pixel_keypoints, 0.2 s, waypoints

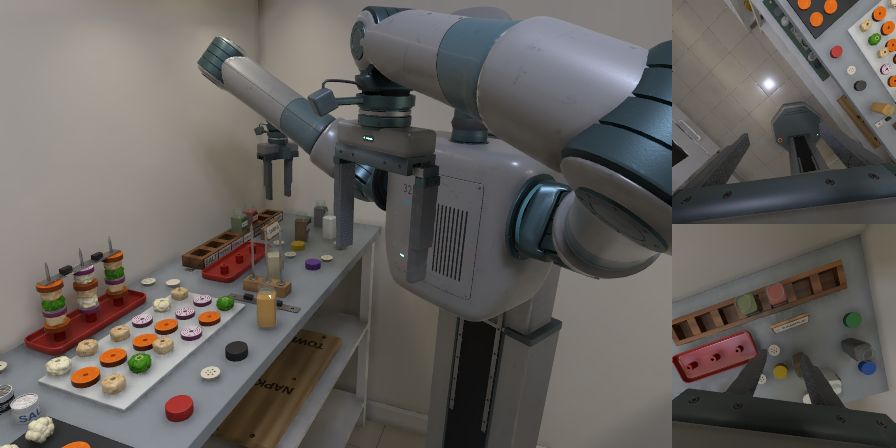R -186 -96 1507, -3 95 32, 73 -20 65, 61. L 54 38 612, -2 95 33, -61 -27 75, 128. Base. Camera 563, 2 -95 -32

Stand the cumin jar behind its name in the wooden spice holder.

R456408504450467498462457509 L545407500505517500582571500 B500500500
